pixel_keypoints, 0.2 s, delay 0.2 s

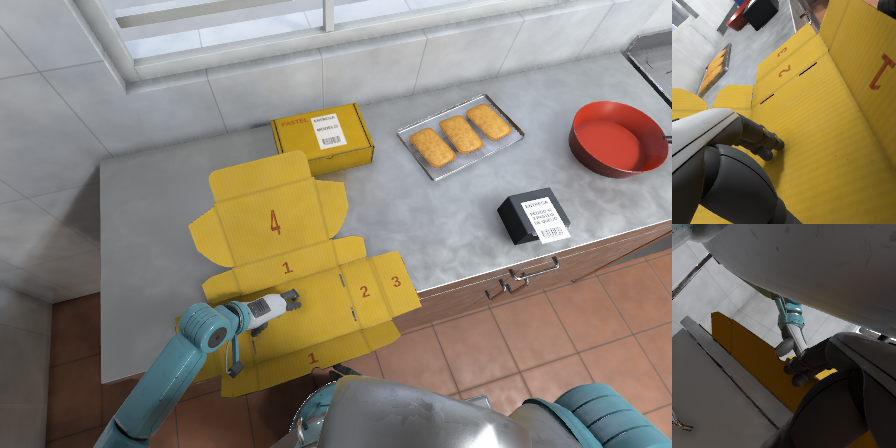R 31 349 815, -68 -5 73, -55 -61 -56, 96, tips 15 -12 123, 21 106 124, 5 102 126. L -140 217 854, 0 41 91, -80 55 -24, 96, tips 14 11 123, 22 -106 124, 2 -108 126. Base. Camera 1777, 1 -45 -89

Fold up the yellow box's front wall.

R549728485521717488492683491t500500500i500500500m497510498 L431625518418666511460622515t503501500i500499500m505502501 B500500500
